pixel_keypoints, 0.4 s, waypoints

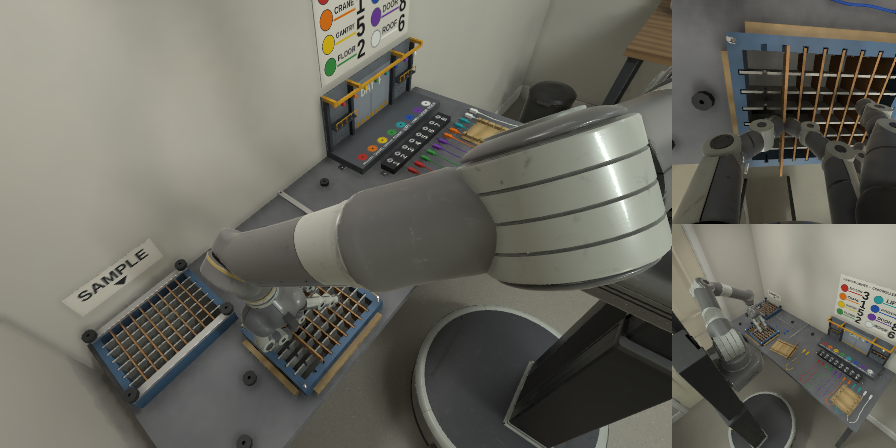R -95 213 727, 15 58 80, 65 -67 36, 0, tips 0 -12 175, 30 94 176, 0 9 177, -30 106 172. Base. Camera 1556, -7 -64 -77

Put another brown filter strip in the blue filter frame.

R437626520450665517457654517t500512495i500500500m500481491r500502499
